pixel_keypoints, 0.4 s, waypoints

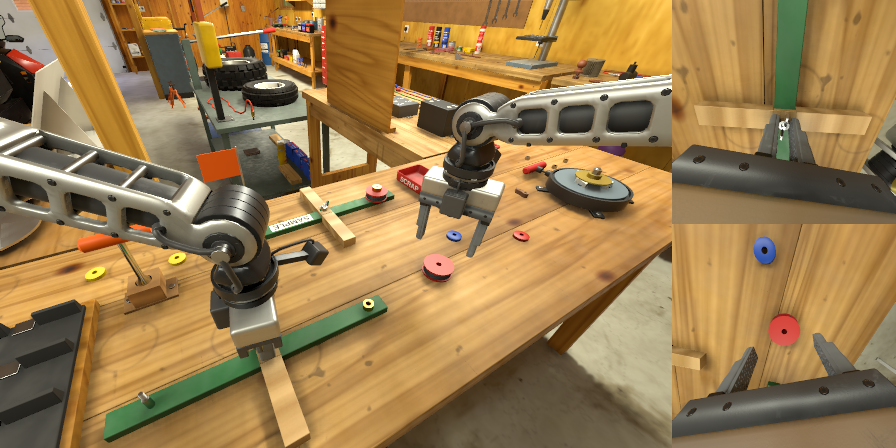R 194 28 505, 0 80 61, 84 33 -43, 78. L -98 166 397, 0 79 61, 31 58 -75, 15. Base. Camera 412, 0 -79 -61

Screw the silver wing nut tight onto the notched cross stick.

R626432500 L414593502433713467426646532 B500500500
